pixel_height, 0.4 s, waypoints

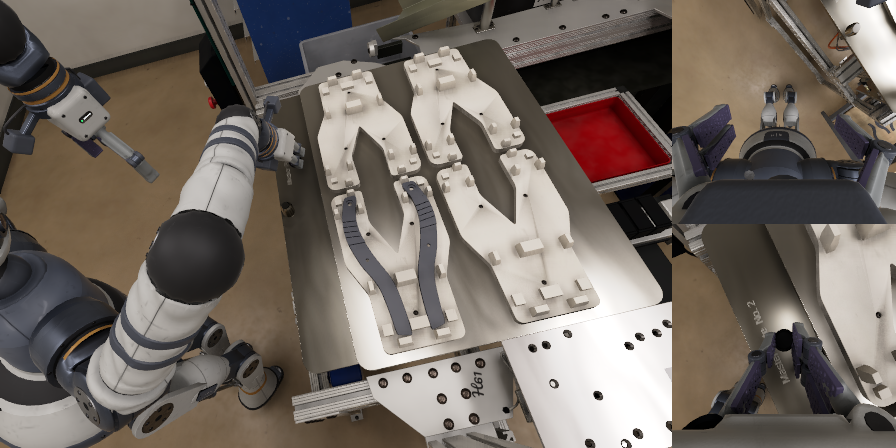R -186 603 489, 11 89 44, 97 0 -23, 20. L -398 411 352, 0 100 0, 83 0 -55, 120. Camera 603, -13 88 46, 99 15 0

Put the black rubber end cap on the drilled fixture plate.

R287143044500502500480
